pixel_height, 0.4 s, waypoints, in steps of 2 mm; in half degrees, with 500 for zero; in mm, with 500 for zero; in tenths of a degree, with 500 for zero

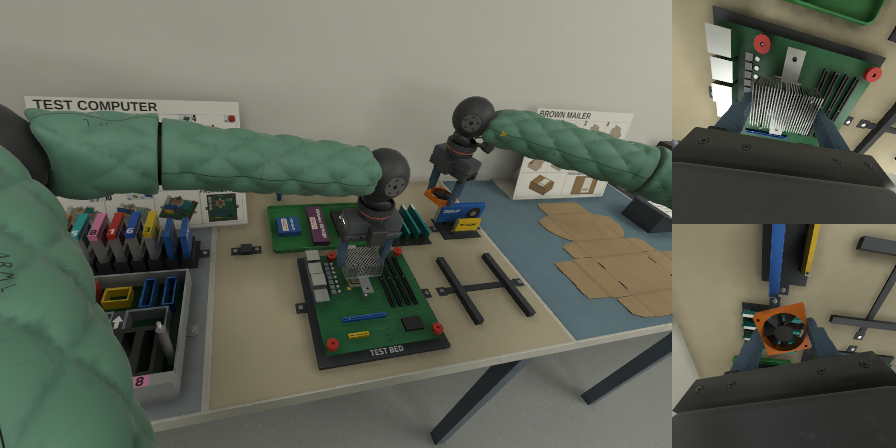R 340 448 705, 0 100 0, 56 0 -83, 59. L 123 489 484, 0 100 0, 97 0 24, 80. Base. Camera 1380, 9 64 77, 99 -14 0

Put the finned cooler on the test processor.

R440193466500500500494 L360258445500500500495 B500500500
